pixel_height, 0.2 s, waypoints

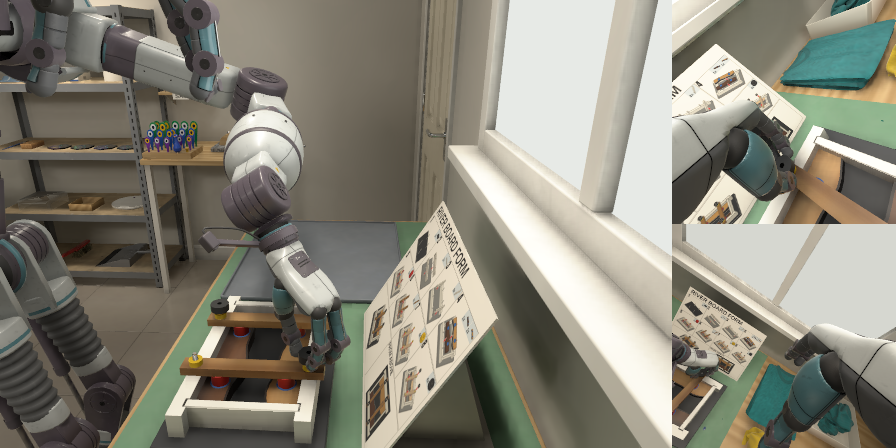R -181 28 422, 0 100 0, 100 0 -5, 119, tips 21 -14 152, 30 130 154, 6 130 155. L -47 454 620, 0 100 1, -79 -1 61, 22, tips 22 -35 153, 33 -76 154, 9 -79 155. Base. Camera 561, 0 36 93, 100 1 0

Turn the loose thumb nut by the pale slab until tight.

R122076533500500500500t500500500 L309350108498584501486t502473491i498511496m499511496 B500500500
